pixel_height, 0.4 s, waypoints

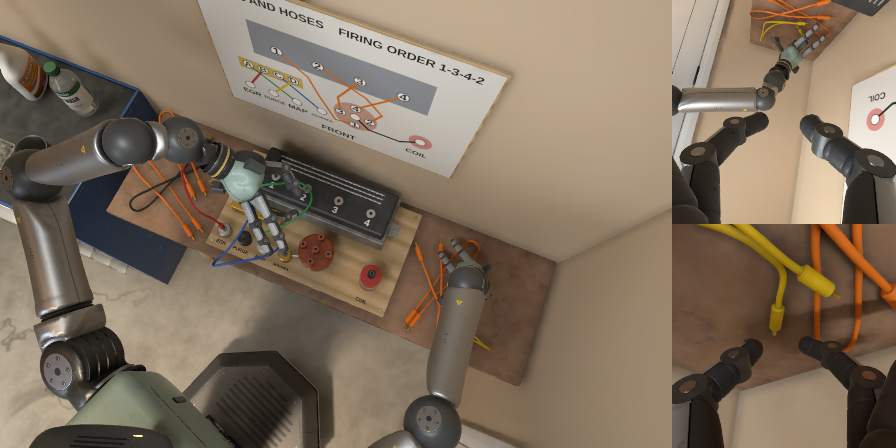R 359 1253 236, 30 93 22, -61 1 79, 29, tips 0 -27 145, 23 99 133, 0 20 147, -23 103 129. L -82 851 305, 73 64 -22, 20 10 97, 26, tips 0 23 145, 23 -102 129, 0 -21 146, -23 -102 130. Base. Camera 1309, 0 96 29, 100 0 0

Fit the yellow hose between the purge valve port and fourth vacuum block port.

R464276080489433508496t500505500i500504496m500500500r500500500 L293201458500500500501t500500500i500500500m500499500r500499499 B500500500
